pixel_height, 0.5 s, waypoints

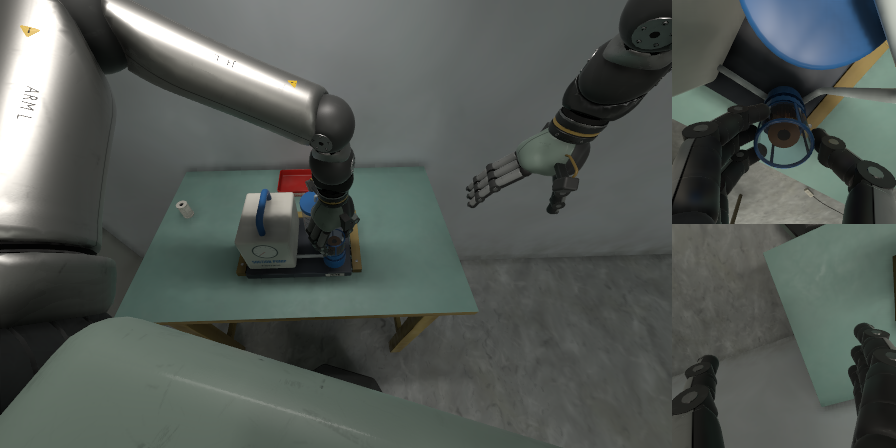R 349 358 330, 0 100 0, -97 0 25, 126, tips 0 -75 145, 23 74 147, 0 74 147, -23 74 147. L -5 498 331, 1 100 0, 85 0 53, 49, tips 0 34 145, 23 -22 146, 0 -33 146, -23 -24 147. Base. Camera 617, 0 80 60, 100 0 0

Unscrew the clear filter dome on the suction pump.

R512199259i500500500m500500500r500500500 L333238119499372500486t500477493i500511496m500513497r500515495 B500500500
